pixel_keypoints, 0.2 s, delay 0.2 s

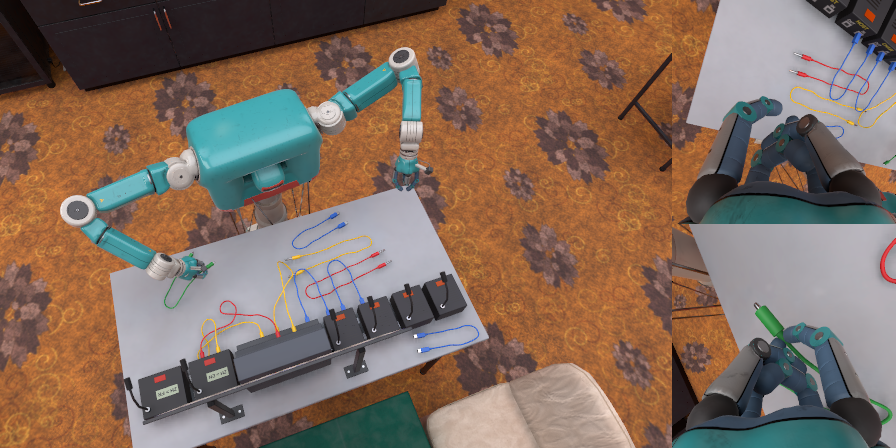R -483 165 1683, 38 13 92, -68 71 18, 0, tips 0 18 96, 8 0 122, 0 -16 68, -7 0 121. L 240 -126 1613, 0 79 61, 1 61 -79, 0, tips 0 -18 95, 12 0 123, 0 16 67, -12 0 123. Base. Camera 1659, 1 -47 -88

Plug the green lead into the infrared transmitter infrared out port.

R368559492393569485389573487t500506490i491500495m500500508r510500494 L571400500t500494489i500500500m500500508r500500500 B500500500
